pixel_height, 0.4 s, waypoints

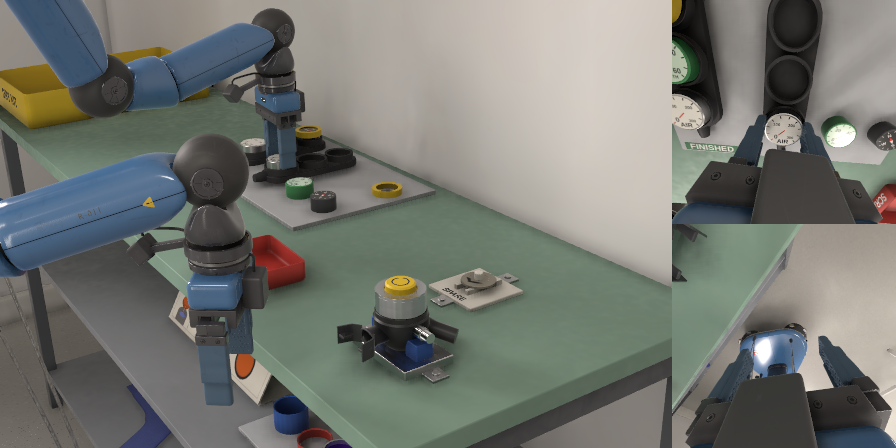R -136 519 874, 0 100 0, -11 0 -99, 94. L -119 513 1583, 0 100 0, 44 0 -90, 50. Base. Camera 564, -2 38 93, 100 4 0

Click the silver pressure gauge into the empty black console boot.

R229366045 L280158046500500500514 B500500499
